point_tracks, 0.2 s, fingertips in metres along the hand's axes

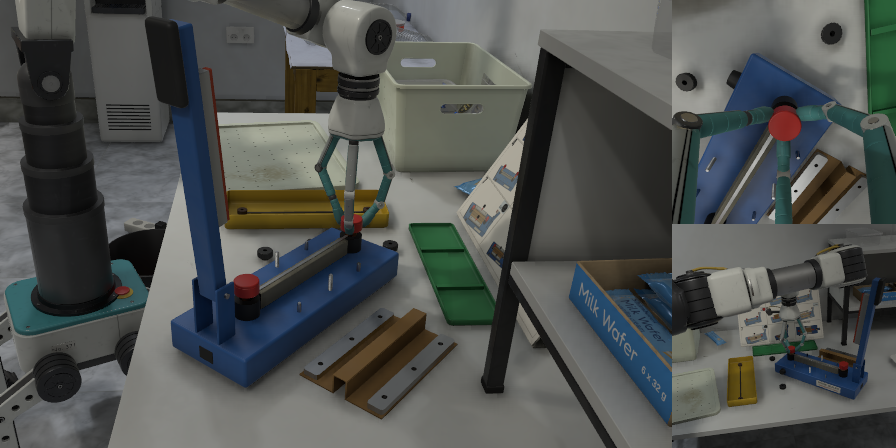R 24 -4 1075, -4 89 45, 80 30 -52, 26, tips 0 -18 198, 17 11 198, -17 10 199. Base. Camera 1282, 4 -89 -45
0: (354.1, 148.3, 1.021)
1: (338.4, 216.3, 1.087)
2: (362.3, 225.0, 1.063)
3 thumb: (0.000, -0.018, 0.198)
4 index: (0.017, 0.011, 0.198)
5 middle: (-0.017, 0.010, 0.199)
base: (0.000, 0.000, 0.000)

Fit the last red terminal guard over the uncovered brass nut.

0: (353.5, 156.0, 1.026)
1: (332.3, 221.2, 1.098)
2: (367.1, 234.2, 1.063)
3 thumb: (0.000, 0.019, 0.182)
4 index: (-0.031, -0.017, 0.171)
5 middle: (0.030, -0.018, 0.171)
